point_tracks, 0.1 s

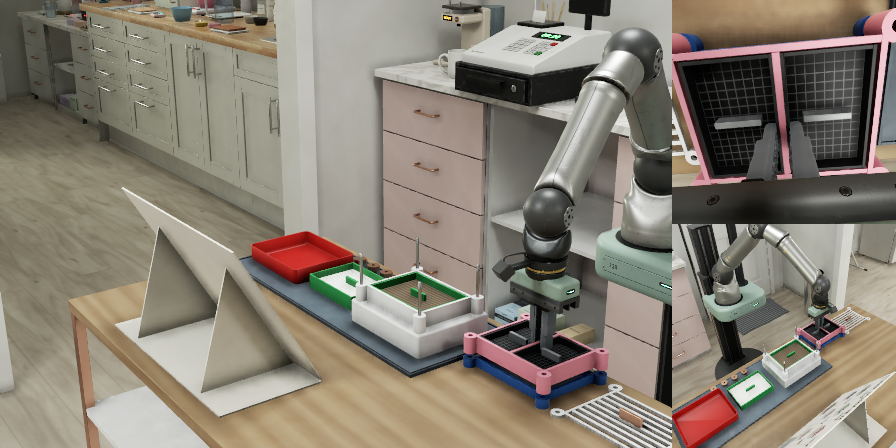R 340 193 1602, 3 94 33, -56 -26 79, 10. Base. Camera 771, -2 -94 -33
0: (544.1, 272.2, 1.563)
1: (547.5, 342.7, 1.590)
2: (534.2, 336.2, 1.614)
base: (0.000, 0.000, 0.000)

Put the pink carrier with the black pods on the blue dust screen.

0: (543.8, 278.6, 1.566)
1: (544.7, 347.8, 1.598)
2: (536.0, 343.5, 1.614)
